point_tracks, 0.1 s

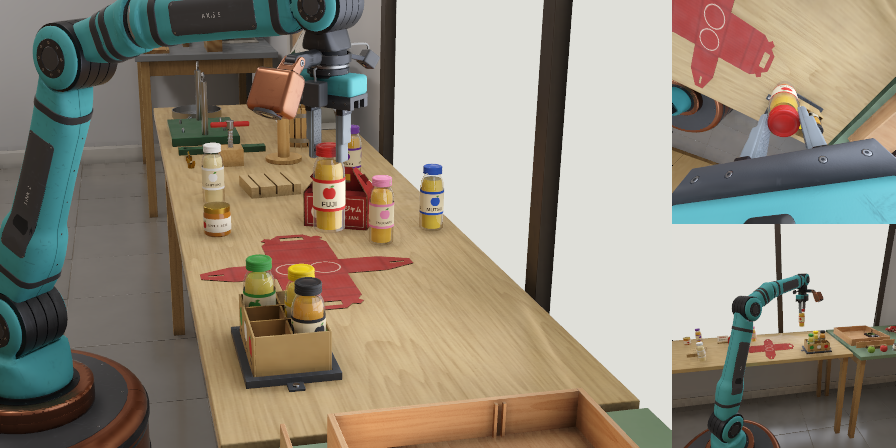R -12 -111 1521, 0 95 32, 83 18 -53, 39. Base. Camera 656, 0 -95 -31
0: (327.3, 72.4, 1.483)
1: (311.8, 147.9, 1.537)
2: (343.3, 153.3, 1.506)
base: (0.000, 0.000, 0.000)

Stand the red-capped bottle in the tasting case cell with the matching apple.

0: (307.5, 80.8, 1.428)
1: (294.8, 159.6, 1.479)
2: (321.8, 164.2, 1.453)
